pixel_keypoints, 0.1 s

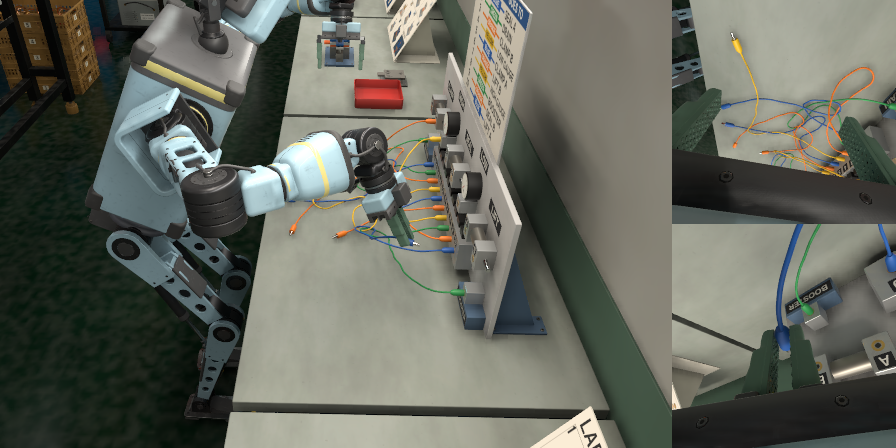R 140 27 1175, 43 83 35, 44 -53 72, 12. L 12 -473 1736, -3 96 29, 100 3 0, 110. Base. Camera 912, 2 -80 -60

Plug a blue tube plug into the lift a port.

R559434491584508505585500498 L504199500
